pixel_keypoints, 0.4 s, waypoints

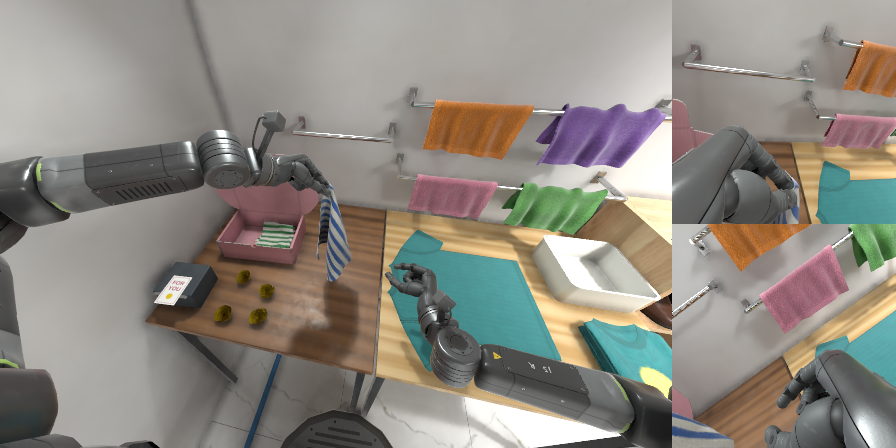R 147 118 583, -65 -23 73, 73 -47 50, 10, tips 16 28 124, 16 63 125, 6 43 73, -10 40 65, -21 39 59. L -21 -78 527, 73 52 43, -5 68 -73, 0, tips 13 -41 125, 17 -52 126, 6 -45 63, -10 -43 56, -22 -41 51. Base. Head 8 42. Camera 1435, 0 -73 -68

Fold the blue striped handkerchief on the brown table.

R597601508547575502556562508t499499501i499503501m500500501r500501500l500500500 L450399483493450504493442504t503487496i502512496m500500500r500500500l500500500 B500500500
